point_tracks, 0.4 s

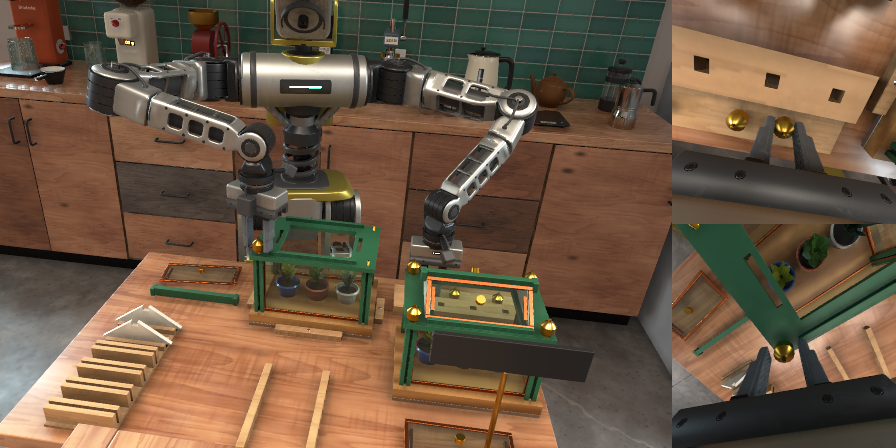R -154 37 1102, -4 89 45, 88 25 -40, 35. L 217 148 1278, -4 89 46, -99 -10 10, 24. Base. Camera 735, 5 -89 -46
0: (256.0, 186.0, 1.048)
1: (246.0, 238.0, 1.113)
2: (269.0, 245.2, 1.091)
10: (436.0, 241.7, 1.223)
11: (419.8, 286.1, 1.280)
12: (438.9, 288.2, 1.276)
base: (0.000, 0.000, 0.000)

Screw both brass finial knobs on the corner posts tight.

0: (256.1, 185.8, 1.048)
1: (246.1, 237.8, 1.113)
2: (269.0, 245.1, 1.091)
10: (435.4, 212.6, 1.191)
11: (424.1, 260.0, 1.247)
12: (433.2, 260.8, 1.245)
